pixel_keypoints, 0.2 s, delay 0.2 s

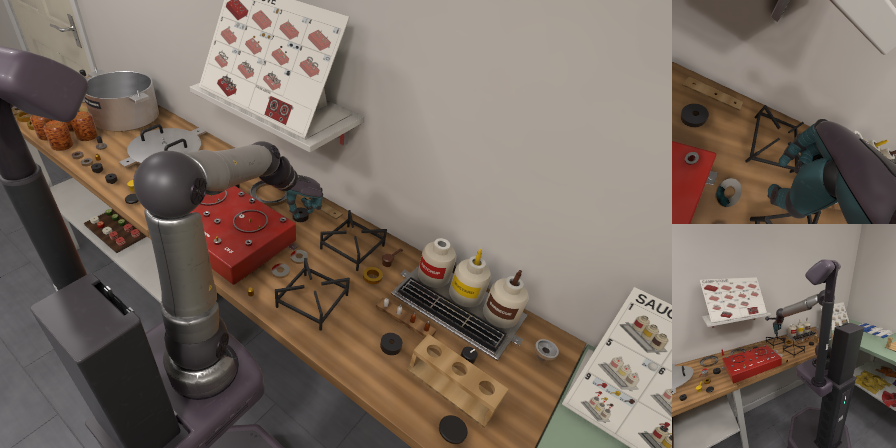R -84 -33 1207, -4 76 65, 83 -33 44, 14, tips 15 27 125, 15 67 126, 7 44 74, -10 40 66, -22 39 59. Base. Camera 942, 5 -76 -65

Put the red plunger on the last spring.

R444422521442480520450475518t500500500i500499500m500500500r500500500l501500500
